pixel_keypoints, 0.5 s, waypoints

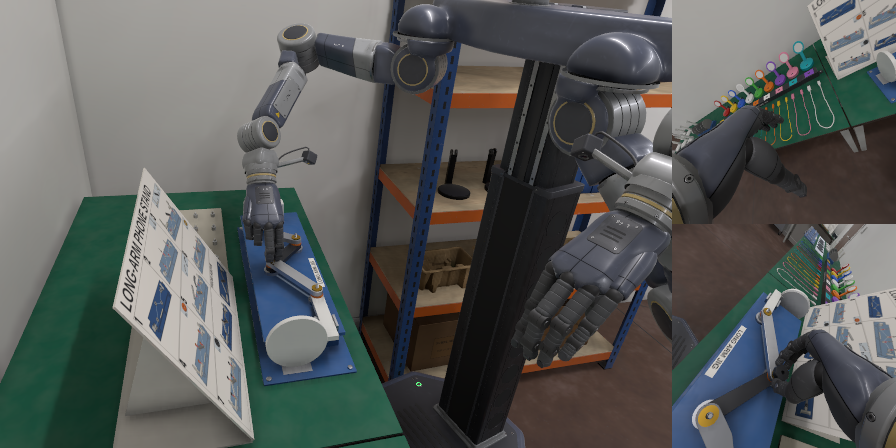R -130 56 985, -6 88 47, 21 47 -86, 20, tips 16 28 124, 24 62 126, 6 64 126, -10 42 57, -22 41 51. L 249 112 536, -6 88 47, 86 -19 47, 96, tips 15 12 123, 21 -106 124, 4 -106 125, -13 -107 122, -28 -104 102. Base. Camera 613, 6 -88 -47

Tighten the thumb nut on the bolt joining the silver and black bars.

R435461500435531504436549498t500497500i500503500m500503500r501500500l500500501 L755509499754629499686674499 B500500500
